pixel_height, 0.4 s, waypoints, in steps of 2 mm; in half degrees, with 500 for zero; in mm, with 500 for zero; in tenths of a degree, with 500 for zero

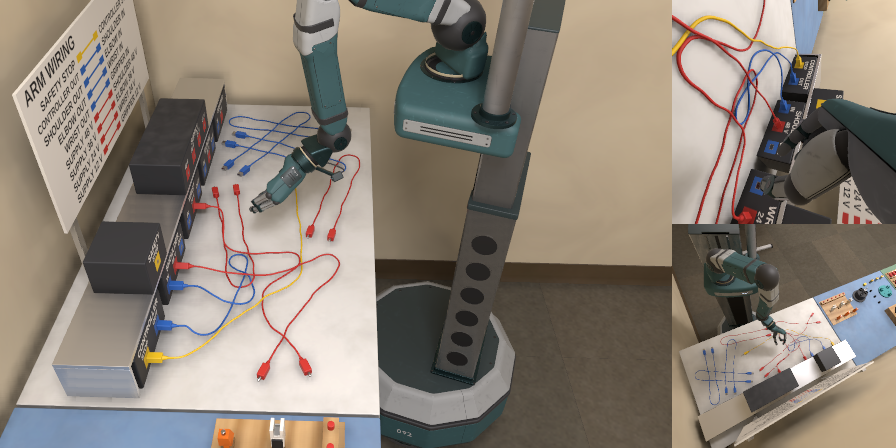R -166 901 1093, -66 69 28, -40 -1 -92, 17, tips 15 24 124, 15 70 125, 6 44 74. Base. Camera 1814, 1 66 75, 100 -1 0

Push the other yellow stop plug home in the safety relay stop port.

R258202456500500500499t500500500i500500500m500500500 B418500500
